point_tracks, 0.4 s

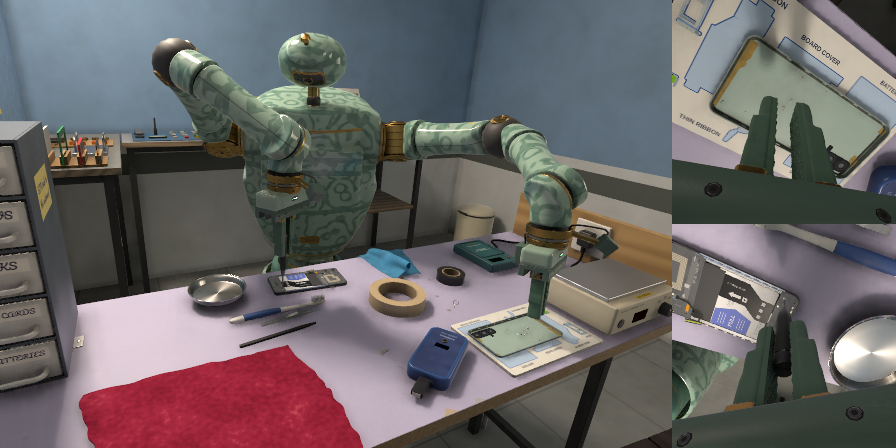R -103 48 795, -6 94 33, -50 26 -83, 11. L 353 150 714, -2 97 24, -66 17 -73, 12. Base. Camera 419, 5 -94 -34
0: (283.4, 187.9, 0.755)
1: (287.0, 244.9, 0.808)
2: (277.3, 249.8, 0.782)
10: (545.5, 242.9, 0.685)
11: (532.7, 311.3, 0.702)
12: (538.3, 305.4, 0.725)
base: (0.000, 0.000, 0.000)

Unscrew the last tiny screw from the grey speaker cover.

0: (283.0, 188.6, 0.755)
1: (285.0, 246.4, 0.803)
2: (278.7, 249.6, 0.786)
10: (545.4, 242.8, 0.685)
11: (532.7, 311.2, 0.702)
12: (538.3, 305.3, 0.725)
